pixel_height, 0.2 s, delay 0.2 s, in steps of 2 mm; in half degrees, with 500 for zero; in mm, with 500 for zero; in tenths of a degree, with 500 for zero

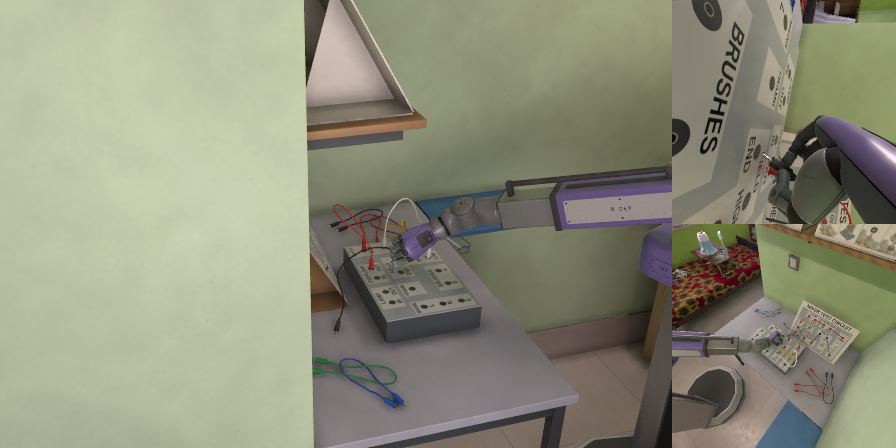R 148 1028 1740, -66 61 44, -55 0 -83, 0, tips 18 37 104, 20 56 104, 7 32 70, -8 29 65, -17 31 56. Base. Camera 1928, 0 47 88, 100 0 0

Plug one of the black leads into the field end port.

R392261446t503518486i503485489m500500500r500500499l501500501 B500500500
